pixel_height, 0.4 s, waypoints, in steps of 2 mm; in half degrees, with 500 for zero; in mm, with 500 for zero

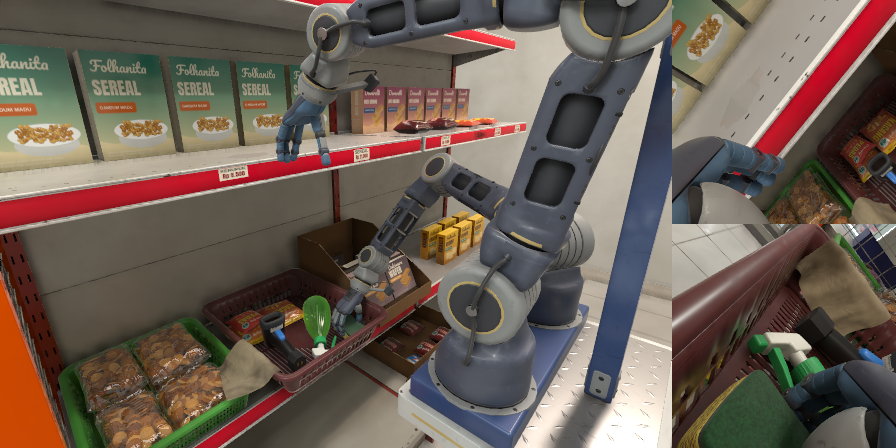R 18 624 888, 0 100 0, -82 0 -57, 46, tips 13 8 105, 18 66 106, 3 66 105, -11 67 103. L -55 82 642, 0 100 0, 70 0 -72, 81, tips 13 10 103, 18 -89 104, 3 -89 105, -11 -90 102. Camera 1281, -1 31 95, 100 4 0

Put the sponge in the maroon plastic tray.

R349331321500500500485t499507500i500496500m500498500r500499500 L307157599
